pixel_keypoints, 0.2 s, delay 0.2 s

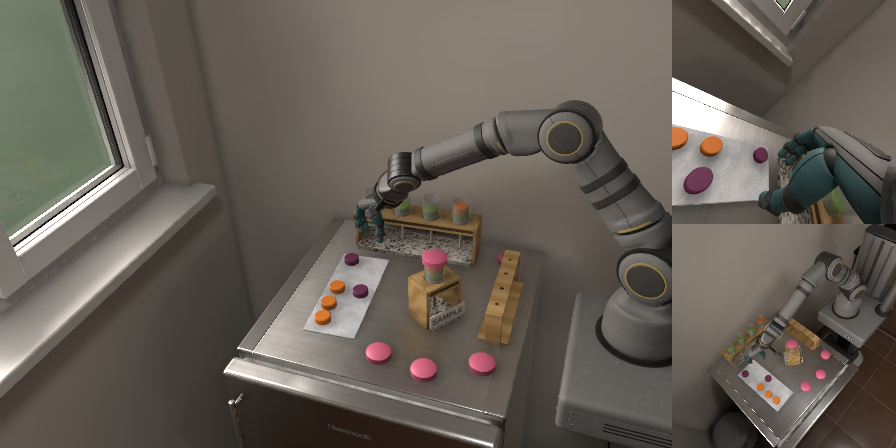R 77 19 1364, 9 83 55, -57 -40 71, 46, tips 12 10 105, 18 68 105, 3 69 106. Base. Camera 906, -8 -83 -55

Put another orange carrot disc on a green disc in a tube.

R495491508509567511492551504t500501500i500500500m500500500 B500500500
